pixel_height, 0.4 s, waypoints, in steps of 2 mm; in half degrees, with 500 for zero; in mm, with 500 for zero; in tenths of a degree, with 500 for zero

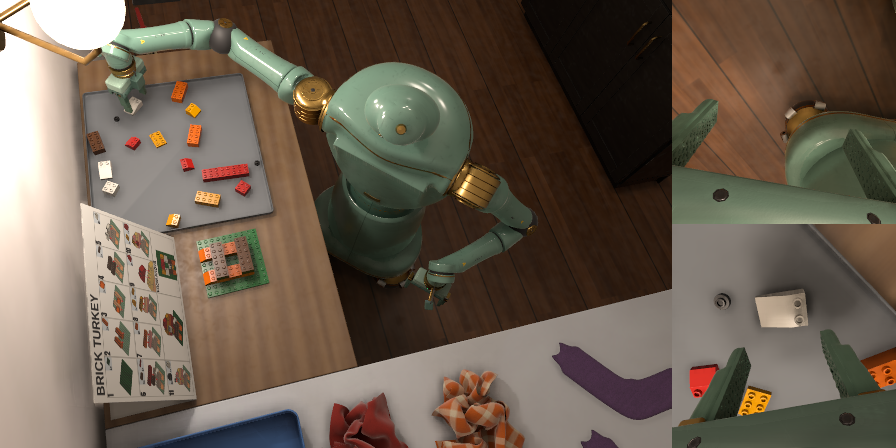R -440 1259 946, 1 100 -1, 38 1 92, 62. L 462 1628 517, 0 100 -1, -87 0 50, 110. Base. Camera 2122, 10 90 42, 99 -11 0

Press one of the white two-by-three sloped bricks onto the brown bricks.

R132096428501508501500 L422292247 B500500500
